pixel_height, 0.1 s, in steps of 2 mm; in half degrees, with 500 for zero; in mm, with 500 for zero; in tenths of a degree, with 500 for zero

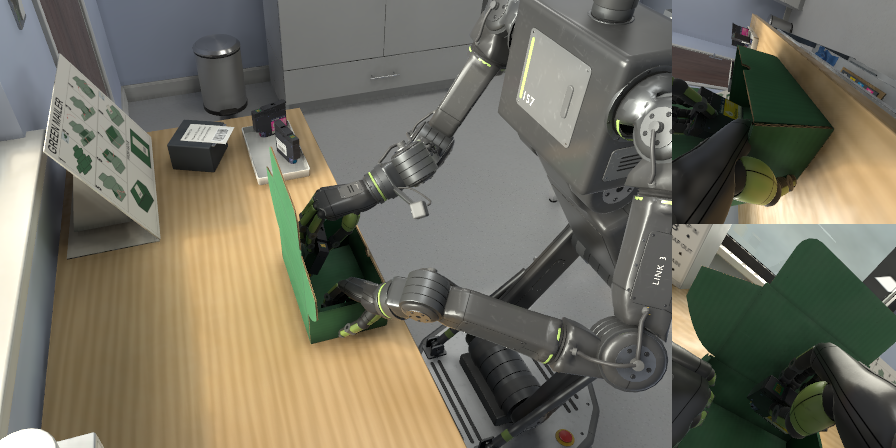R -40 710 741, -41 90 -12, -87 -43 -25, 14, tips 15 31 124, 21 61 126, 4 60 126, -13 58 121, -27 58 109. L 3 817 641, -53 83 -14, 28 2 -96, 5, tips 14 -38 124, 21 -58 124, 3 -58 125, -13 -58 122, -28 -58 109. Base. Camera 1641, -1 66 75, 100 1 0

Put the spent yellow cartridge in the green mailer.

R314262448498499504486t498515495i499491497m500498499r501497499l500500500 L343329409499500502495t500483494i500505498m501506497r500503499l500501500 B500500500
